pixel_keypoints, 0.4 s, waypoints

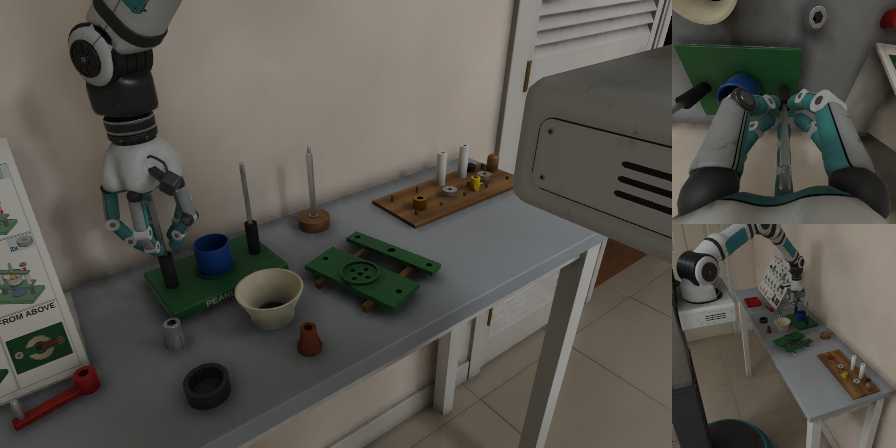R -249 21 664, 4 87 49, -97 -9 24, 26, tips 0 -21 146, 20 -6 146, 13 17 146, -12 17 146, -19 -6 146. Base. Camera 1288, -4 -87 -49

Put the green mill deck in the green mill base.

R284278412325420418291417421t500500501i501500501m500500501r500501501l498499501 B500500500
